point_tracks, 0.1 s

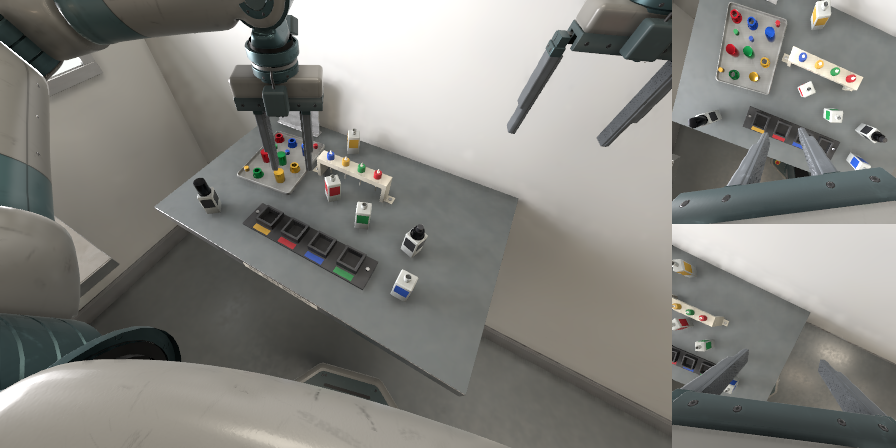R 364 -153 438, 0 58 81, 97 20 -15, 128. L -84 -118 514, 0 59 81, 100 0 0, 53. Base. Camera 536, 0 -58 -81
0: (622.8, 46.5, 0.341)
1: (510.6, 122.2, 0.449)
2: (609.7, 135.6, 0.428)
10: (280.6, 101.0, 0.417)
11: (310.0, 161.1, 0.514)
12: (271.6, 161.0, 0.514)
base: (0.000, 0.000, 0.000)

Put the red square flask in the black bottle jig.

0: (622.7, 46.5, 0.341)
1: (510.5, 122.2, 0.449)
2: (609.7, 135.7, 0.428)
10: (312.9, 107.9, 0.473)
11: (333.7, 158.8, 0.574)
12: (299.3, 162.5, 0.567)
